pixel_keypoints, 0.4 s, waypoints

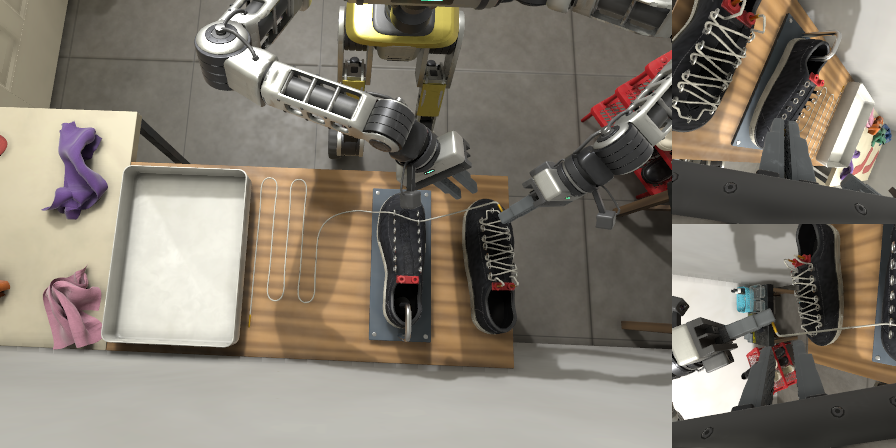R 222 -62 749, 70 39 60, -71 30 63, 20. L 318 -15 795, -56 47 68, -76 4 -65, 3. Base. Camera 1866, -1 -18 -98

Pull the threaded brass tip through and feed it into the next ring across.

R641397493687441492664453493 L767444450691479449695486444 B500500500
